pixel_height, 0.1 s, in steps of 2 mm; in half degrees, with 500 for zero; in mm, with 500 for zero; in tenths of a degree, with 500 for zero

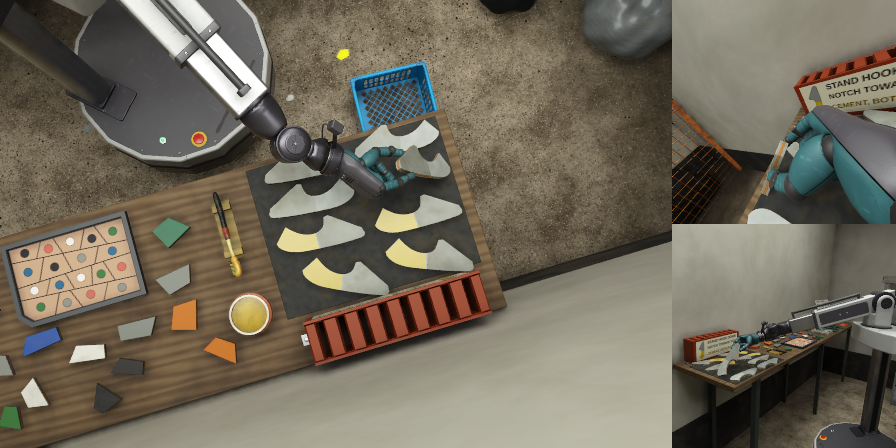R 127 1219 225, 82 43 37, 41 1 -91, 14, tips 14 24 122, 16 72 123, 7 32 70, -8 29 64, -17 31 57. Base. Camera 2144, 0 100 9, 100 0 0

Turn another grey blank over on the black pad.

R393170453492500517486t501515496i501486498m500500500r500500499l500500501 B500500500
